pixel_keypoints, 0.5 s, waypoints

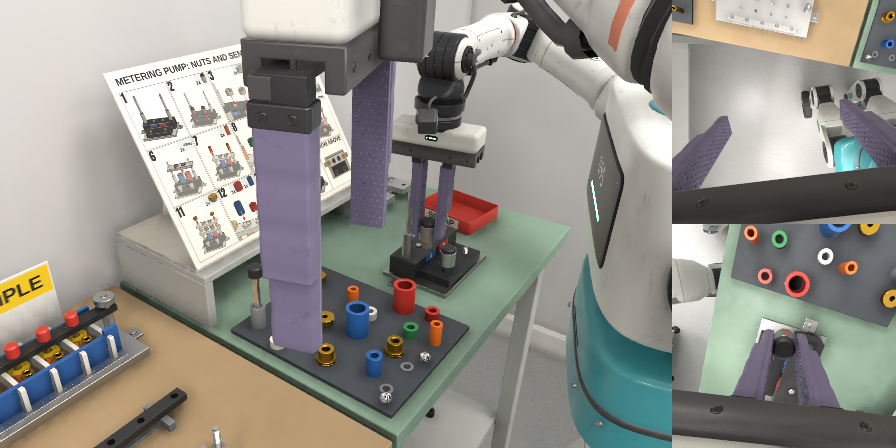R 142 5 897, -1 88 47, -88 -22 41, 25. L 2 20 354, 0 88 47, 31 -45 84, 128. Base. Camera 549, 0 -88 -47

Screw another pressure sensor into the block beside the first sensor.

R623383536622490545610490523 L503248500 B500500500
